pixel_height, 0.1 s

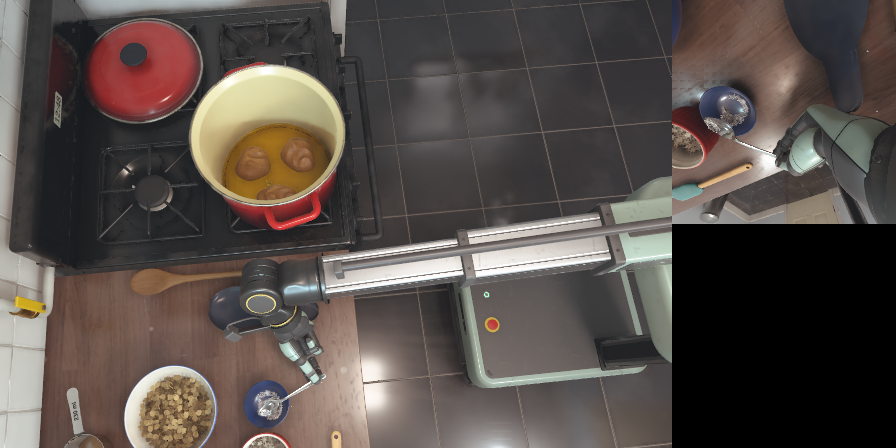R -33 1008 12, 49 31 -82, -5 94 33, 0, tips 14 40 124, 24 50 126, 7 52 125, -11 43 56. Camera 1059, 1 96 29, 100 -1 0

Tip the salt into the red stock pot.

R313375052500500500500t502518493i497490496m499491496r500500500
